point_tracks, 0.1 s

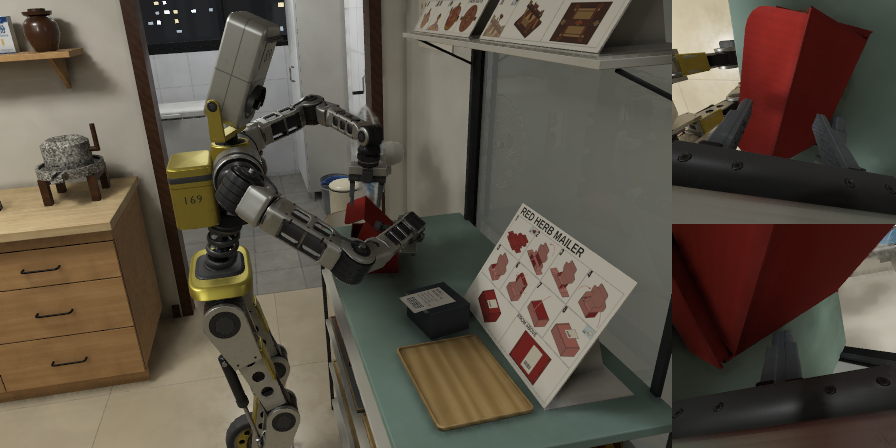R 206 59 1589, 2 26 97, 0 -97 26, 0. L 90 -67 1593, -5 91 40, 100 7 -5, 71. Base. Camera 754, -6 -92 -39
0: (406.8, 232.7, 1.473)
1: (402.4, 245.3, 1.586)
2: (402.2, 239.0, 1.591)
10: (367.2, 163.6, 1.545)
11: (379.1, 202.1, 1.591)
12: (349.6, 200.0, 1.595)
base: (0.000, 0.000, 0.000)

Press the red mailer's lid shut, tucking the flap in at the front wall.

0: (404.9, 233.7, 1.474)
1: (400.6, 246.3, 1.588)
2: (400.4, 239.9, 1.593)
10: (365.2, 170.3, 1.554)
11: (376.2, 208.4, 1.601)
12: (348.6, 206.5, 1.604)
